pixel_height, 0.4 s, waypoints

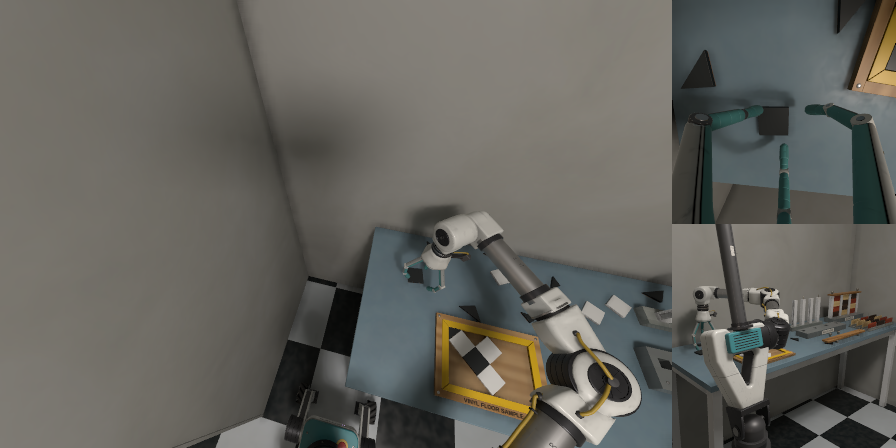R 296 820 321, 0 100 -1, -58 -1 -82, 74, tips 0 -43 199, 37 21 200, -38 22 200. Base. Camera 861, 0 83 55, 100 1 0

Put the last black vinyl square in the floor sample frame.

R416271034502501500500t500500500i499499500m500500500 B500500500
